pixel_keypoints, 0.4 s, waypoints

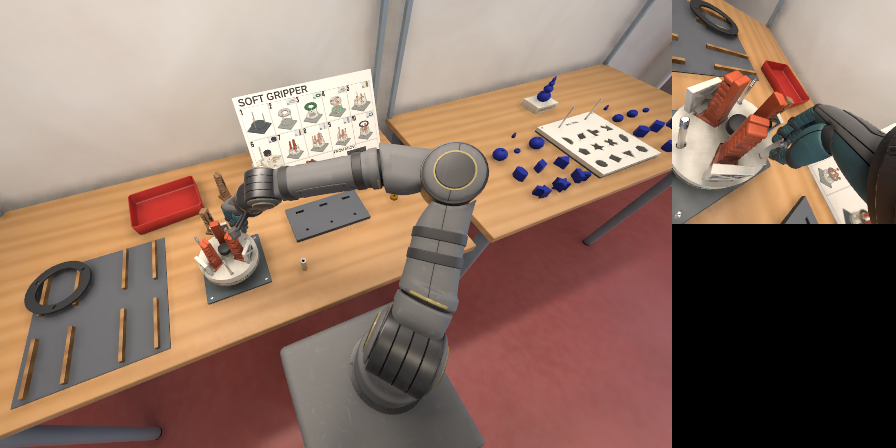R -231 8 676, -5 62 78, -79 -50 35, 7, tips 12 30 105, 20 49 106, 5 50 105. Base. Camera 663, 0 -59 -80

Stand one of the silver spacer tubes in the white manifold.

R393456515408510515403503511t502512496i499494498m500496498 B500500500
